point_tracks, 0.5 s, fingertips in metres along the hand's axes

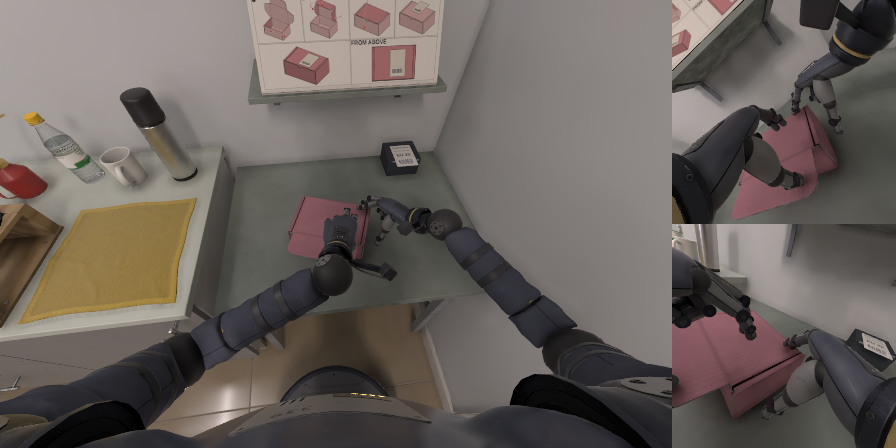R 98 0 734, -50 45 74, -36 -88 30, 96, tips 15 -12 123, 23 104 125, 8 108 124, -10 40 66, -21 39 60. L 31 35 660, 5 23 97, -12 97 -22, 82, tips 15 2 124, 24 -96 125, 6 -95 125, -10 -40 66, -21 -39 59. Base. Head -3 54. Camera 672, 0 -59 -81
0: (396.6, 201.8, 0.645)
1: (376.7, 241.0, 0.716)
2: (360.8, 205.9, 0.751)
3 thumb: (0.015, -0.012, 0.123)
4 index: (0.023, 0.104, 0.125)
5 middle: (0.008, 0.108, 0.124)
6 ring: (-0.010, 0.040, 0.066)
7 little: (-0.021, 0.039, 0.060)
10: (346.8, 226.7, 0.543)
11: (344.7, 255.9, 0.648)
12: (349.1, 217.7, 0.671)
13 thumb: (0.015, 0.002, 0.124)
14 index: (0.024, -0.096, 0.125)
15 middle: (0.006, -0.095, 0.125)
16 ring: (-0.010, -0.040, 0.066)
17 little: (-0.021, -0.039, 0.059)
base: (0.000, 0.000, 0.000)
head: (-0.053, 0.943)

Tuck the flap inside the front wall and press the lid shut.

0: (395.1, 202.9, 0.654)
1: (376.5, 242.7, 0.722)
2: (360.2, 208.4, 0.760)
3 thumb: (0.016, -0.012, 0.123)
4 index: (0.023, 0.105, 0.125)
5 middle: (0.002, 0.103, 0.127)
6 ring: (-0.010, 0.041, 0.065)
10: (346.1, 238.4, 0.555)
11: (344.7, 261.8, 0.669)
12: (349.7, 218.7, 0.679)
13 thumb: (0.015, 0.014, 0.121)
14 index: (0.024, -0.103, 0.125)
15 middle: (0.006, -0.103, 0.125)
16 ring: (-0.010, -0.040, 0.065)
head: (-0.054, 0.943)
